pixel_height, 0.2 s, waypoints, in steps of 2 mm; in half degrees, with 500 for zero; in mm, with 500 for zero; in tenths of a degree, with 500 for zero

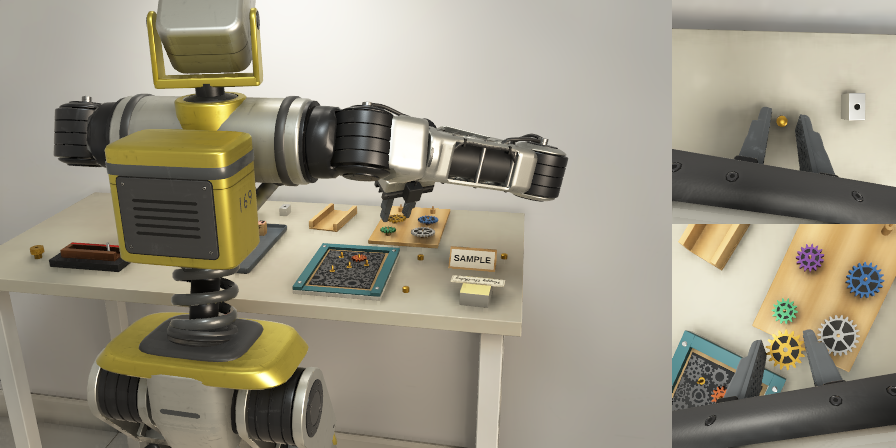R 108 511 1426, -18 88 45, 93 -1 38, 40. L -231 547 1662, 19 91 37, 89 0 -46, 27. Base. Camera 1387, -1 35 94, 100 3 0

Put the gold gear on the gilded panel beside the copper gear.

R384220437500482501494 B500500500
